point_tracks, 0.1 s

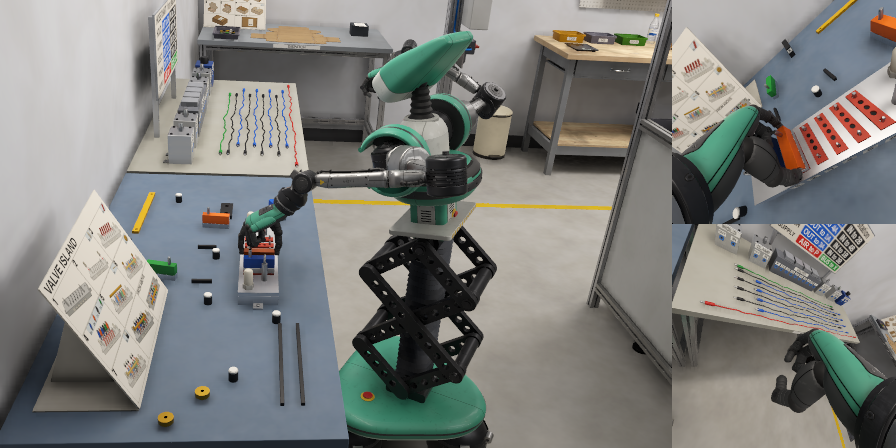R 140 -455 2501, -8 90 42, -90 -25 37, 12, tips 17 27 106, 17 66 108, 6 43 74, -10 40 66, -21 40 59. L -191 65 1710, -7 90 44, 99 3 10, 47, tips 16 -5 124, 15 -90 125, 6 -45 63, -10 -42 56, -22 -41 51. Base. Camera 897, 7 -90 -44
0: (376.8, 65.3, 2.450)
1: (377.5, 99.0, 2.495)
2: (369.4, 97.4, 2.507)
3: (0.017, 0.027, 0.106)
4: (0.017, 0.066, 0.108)
5: (0.006, 0.043, 0.074)
6: (-0.010, 0.040, 0.066)
7: (-0.021, 0.040, 0.059)
10: (259.6, 205.5, 1.657)
11: (272.1, 249.4, 1.713)
12: (244.9, 248.7, 1.706)
13: (0.016, -0.005, 0.124)
14: (0.015, -0.090, 0.125)
15: (0.006, -0.045, 0.063)
16: (-0.010, -0.042, 0.056)
17: (-0.022, -0.041, 0.051)
base: (0.000, 0.000, 0.000)

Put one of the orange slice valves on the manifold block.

0: (372.9, 66.9, 2.444)
1: (373.6, 100.7, 2.489)
2: (365.5, 99.0, 2.501)
3: (0.017, 0.028, 0.106)
4: (0.017, 0.066, 0.107)
6: (-0.010, 0.039, 0.066)
7: (-0.021, 0.040, 0.060)
10: (259.5, 206.0, 1.657)
11: (269.1, 249.9, 1.713)
12: (247.9, 249.4, 1.707)
13: (0.015, -0.014, 0.123)
14: (0.015, -0.081, 0.125)
16: (-0.011, -0.042, 0.056)
17: (-0.021, -0.041, 0.052)
